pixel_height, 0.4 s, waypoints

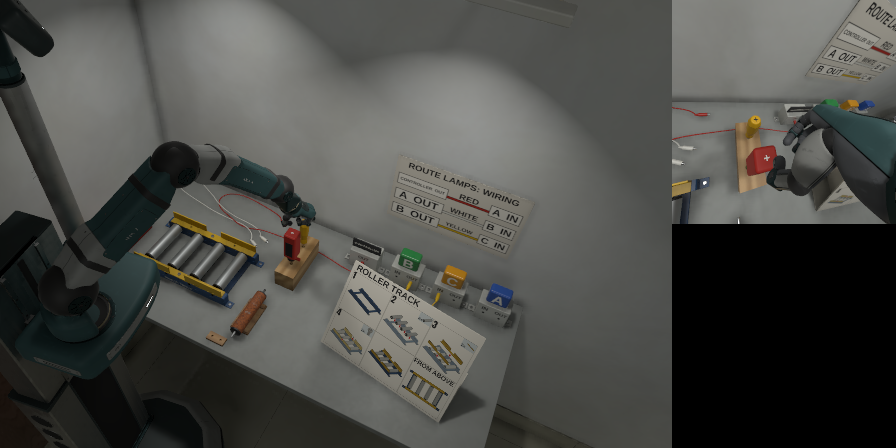R -41 1206 1095, -28 96 8, 90 23 36, 11, tips 18 29 107, 18 65 108, 6 43 74. Base. Camera 1473, 5 73 68, 100 -7 0

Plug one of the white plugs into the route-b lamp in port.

R279224156499448476501t500500500i500500500m500500500
